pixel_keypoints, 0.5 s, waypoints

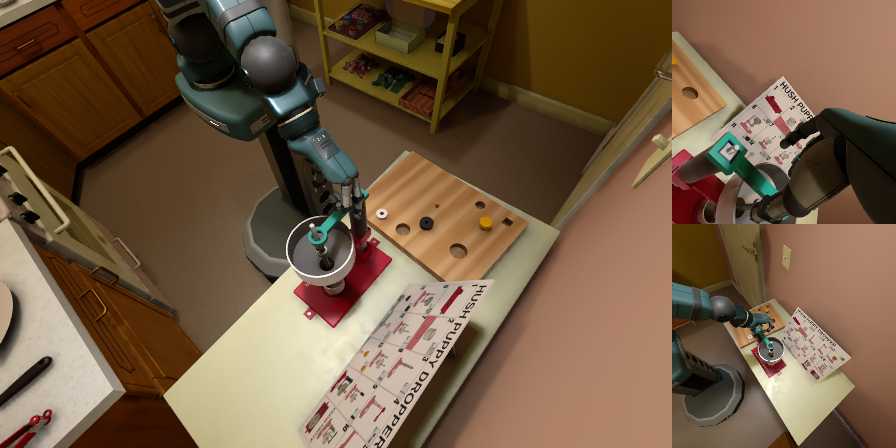R 0 -42 587, 1 61 79, 72 54 -43, 51, tips 15 4 126, 20 92 127, 5 49 103. Base. Camera 788, -11 -52 -85

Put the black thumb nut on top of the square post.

R498383500481445507519484492t500484497i495514496m501495471 B500500500
